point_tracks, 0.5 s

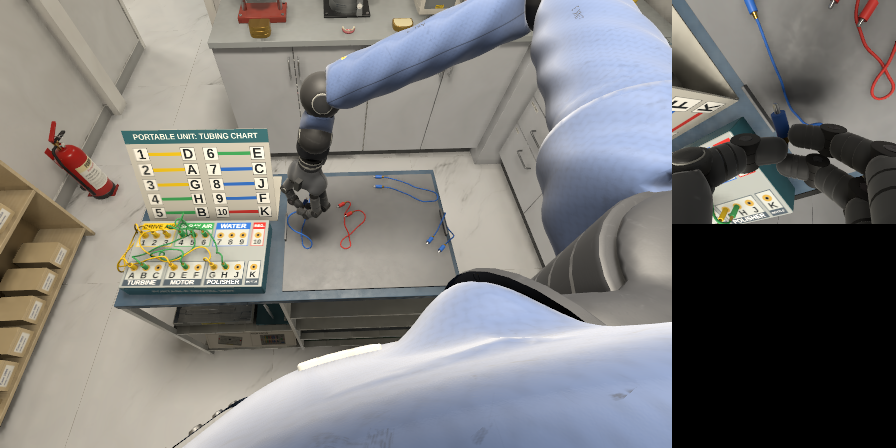R -100 -44 921, -20 58 79, 83 53 -18, 0, tips 0 -8 159, 15 13 159, -15 4 161. Base. Head -25 58. Camera 904, 0 -52 -85
0: (305.9, 179.5, 0.826)
1: (297.8, 206.1, 0.923)
2: (303.4, 209.8, 0.919)
3: (0.000, -0.008, 0.159)
4: (0.015, 0.013, 0.159)
5: (-0.015, 0.004, 0.161)
base: (0.000, 0.000, 0.000)
head: (-0.441, 1.017)

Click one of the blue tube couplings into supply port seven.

0: (273.5, 196.9, 0.780)
1: (257.0, 222.7, 0.863)
2: (260.1, 228.5, 0.856)
3: (0.000, 0.003, 0.151)
4: (0.015, 0.006, 0.155)
5: (-0.015, -0.007, 0.154)
head: (-0.439, 1.017)
